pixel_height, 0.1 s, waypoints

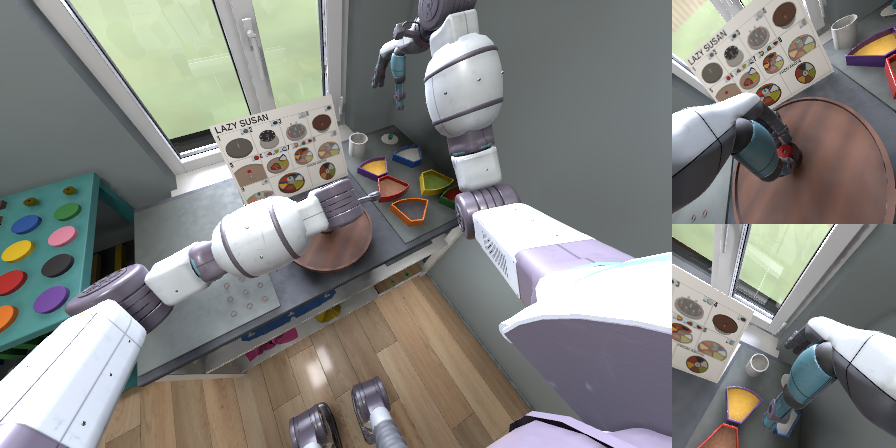R 160 349 715, 1 100 0, -37 1 93, 119, tips 21 -14 152, 30 130 154, 6 130 155. L -33 583 398, 1 100 0, 51 -1 -86, 27, tips 21 -32 153, 34 -79 155, 9 -80 154. Base. Head -22 56. Camera 673, 0 83 55, 100 0 0

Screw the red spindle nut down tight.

R387092323500500501500t500500500 L325220089499493503496t500499500i500505500m500505500 B500500500 E501500
